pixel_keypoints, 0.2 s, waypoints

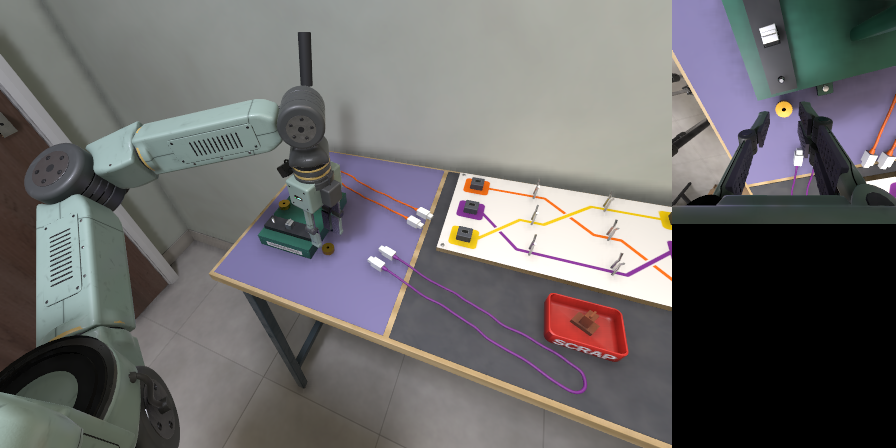R -23 15 638, 11 69 71, 64 -60 49, 37. Camera 1328, -11 -70 -71

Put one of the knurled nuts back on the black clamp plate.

R480447515479529513498503512
